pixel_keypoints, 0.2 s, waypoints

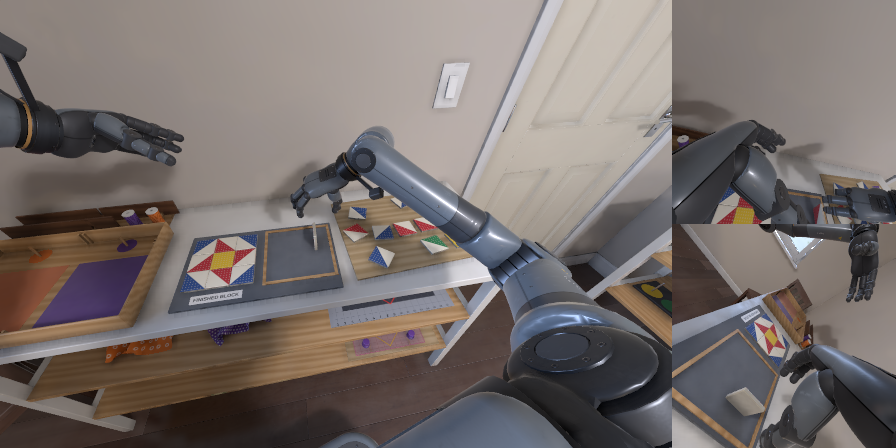R -47 -37 625, -13 52 85, -98 4 -18, 73, tips 17 1 124, 28 91 125, 6 92 125, -13 40 67. L -290 -130 424, 77 26 58, 42 48 -77, 96, tips 17 13 122, 29 -106 124, 6 -107 125, -18 -107 121. Camera 530, 0 -73 -68

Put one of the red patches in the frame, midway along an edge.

R481446529493488520466491531t500511500i499487500m500488500r500500500 L240335500
